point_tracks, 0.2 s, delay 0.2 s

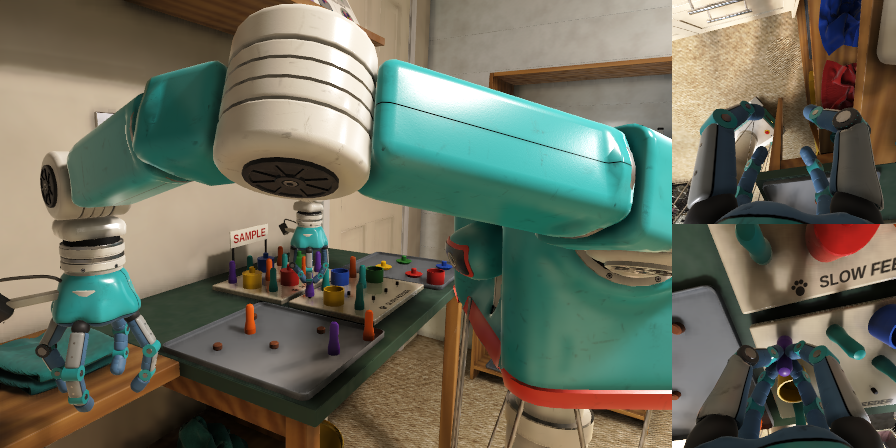R -63 127 1046, -1 98 18, 100 0 5, 9, tips 0 -10 123, 11 0 122, 0 12 123, -11 0 122. L -255 171 488, -2 99 16, -100 -1 -5, 60, tips 0 37 123, 37 0 123, 0 -37 123, -37 0 123. Base. Camera 363, 1 -99 -16
0: (308.2, 226.9, 1.024)
1: (302.0, 277.3, 1.045)
2: (314.4, 277.3, 1.047)
3: (0.000, -0.010, 0.123)
4: (0.011, 0.000, 0.122)
5: (0.000, 0.012, 0.123)
6: (-0.011, 0.000, 0.122)
10: (93.6, 273.2, 0.468)
11: (63.6, 380.3, 0.485)
12: (138.8, 379.5, 0.490)
13: (0.000, 0.037, 0.123)
14: (0.037, 0.000, 0.123)
15: (0.000, -0.037, 0.123)
16: (-0.037, 0.000, 0.123)
base: (0.000, 0.000, 0.000)

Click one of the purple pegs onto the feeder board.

0: (308.3, 234.3, 1.028)
1: (304.0, 284.4, 1.049)
2: (312.5, 284.3, 1.050)
3: (0.000, 0.024, 0.092)
4: (-0.031, 0.000, 0.075)
5: (0.001, -0.032, 0.075)
6: (0.030, 0.000, 0.076)
10: (93.6, 273.3, 0.468)
11: (63.5, 380.4, 0.485)
12: (138.9, 379.5, 0.490)
